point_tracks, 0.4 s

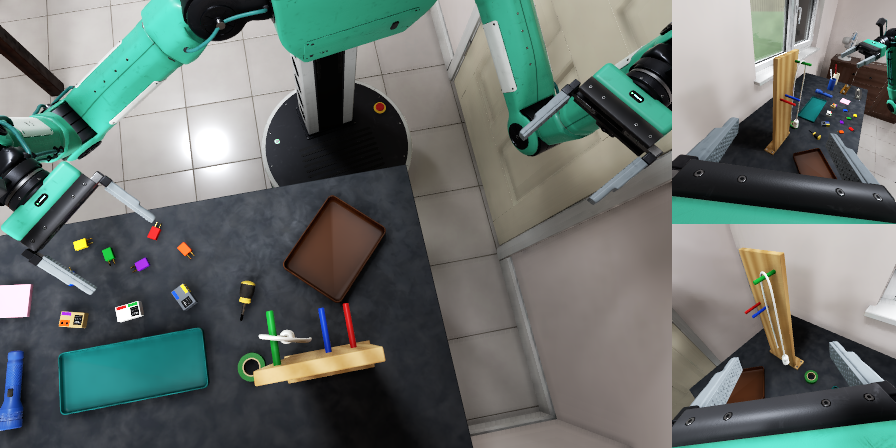R -299 35 621, 73 61 31, -57 79 -24, 110. L 295 -81 592, -73 67 17, -61 -74 30, 110. Camera 1092, 0 -24 -97
0: (34.6, 193.2, 0.584)
1: (147.9, 211.7, 0.636)
2: (83.1, 288.1, 0.605)
10: (638.6, 95.3, 0.572)
11: (525.0, 127.4, 0.611)
12: (600.5, 196.8, 0.573)

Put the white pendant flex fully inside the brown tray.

0: (34.3, 193.3, 0.583)
1: (147.6, 211.9, 0.636)
2: (82.7, 288.2, 0.605)
10: (631.0, 98.0, 0.567)
11: (516.6, 131.6, 0.614)
12: (592.4, 199.4, 0.562)
